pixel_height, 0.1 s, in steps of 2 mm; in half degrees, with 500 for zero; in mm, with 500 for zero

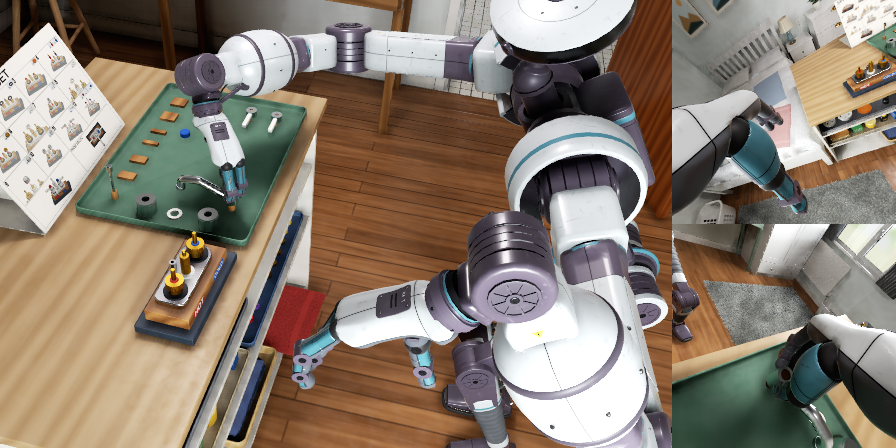R -172 1019 1189, 0 100 0, 39 0 -92, 21, tips 21 38 153, 34 78 154, 9 81 154. L 83 698 488, -1 100 0, 100 1 -6, 119, tips 21 14 152, 30 -130 154, 6 -130 154. Camera 1927, 4 68 73, 100 -6 0

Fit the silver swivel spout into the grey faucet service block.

R228180463500501500485t503524492i498488496m499488495 L367370614500500500500
